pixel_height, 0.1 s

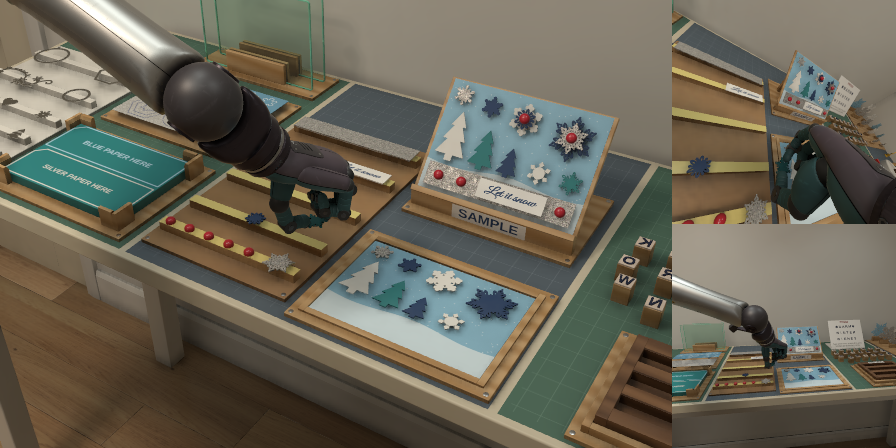R -32 593 830, 5 100 2, 89 -6 46, 6, tips 18 31 107, 18 61 108, 6 44 68, -10 41 60, -21 40 55. Base. Camera 644, -1 58 81, 100 2 0

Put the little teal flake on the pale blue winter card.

R370249051500500500496t500502499i501496499m500500500r500500500l500499500 B500500500
